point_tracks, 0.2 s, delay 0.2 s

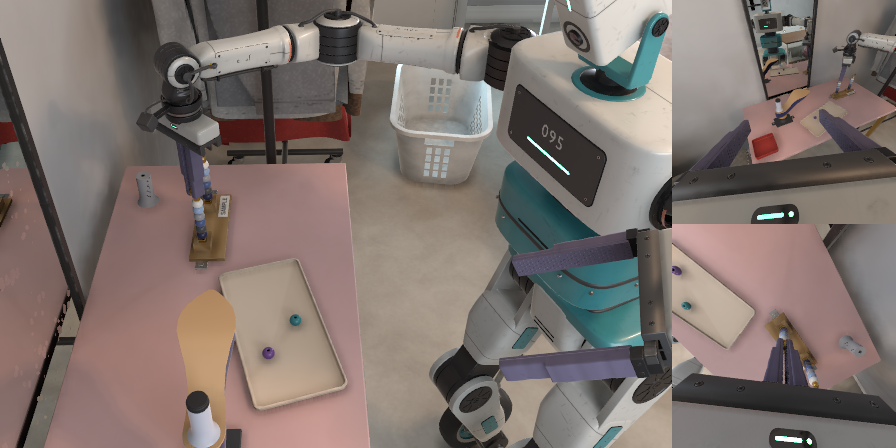R -264 -66 1345, -1 75 66, -76 -44 48, 4. L 188 90 729, -84 19 50, 26 -67 69, 128. Base. Camera 1774, 1 -75 -66
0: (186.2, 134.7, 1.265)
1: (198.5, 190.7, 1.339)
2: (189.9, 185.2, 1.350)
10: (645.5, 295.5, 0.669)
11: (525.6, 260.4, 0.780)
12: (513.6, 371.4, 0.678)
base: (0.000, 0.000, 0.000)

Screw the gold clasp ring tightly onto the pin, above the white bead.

0: (185.7, 134.8, 1.265)
1: (193.2, 191.4, 1.337)
2: (195.2, 184.6, 1.352)
10: (645.6, 295.5, 0.669)
11: (525.7, 260.3, 0.780)
12: (513.7, 371.3, 0.678)
